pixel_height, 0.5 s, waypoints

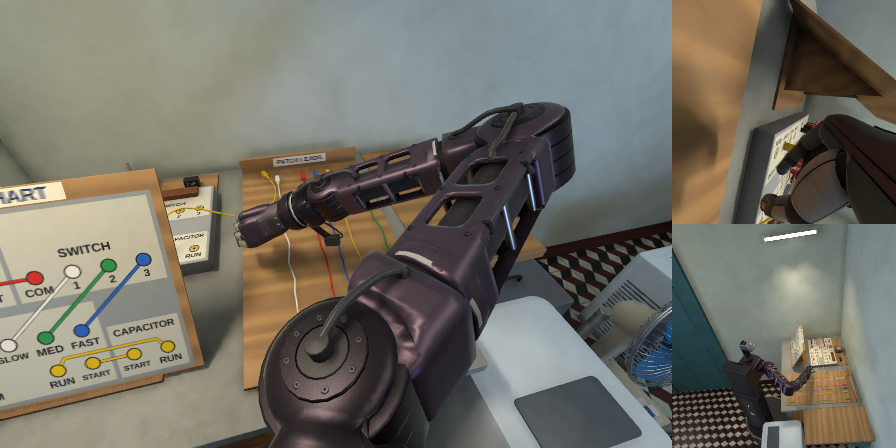R -167 410 428, -53 59 61, -75 3 -67, 11, tips 12 23 104, 12 57 105, 5 36 62, -8 33 55, -18 33 50. Base. Head -80 42. Camera 484, 0 67 74, 100 0 0

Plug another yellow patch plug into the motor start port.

R259180094495521485499t500500500i500500499m500500500r500500500l500500500 B500500500
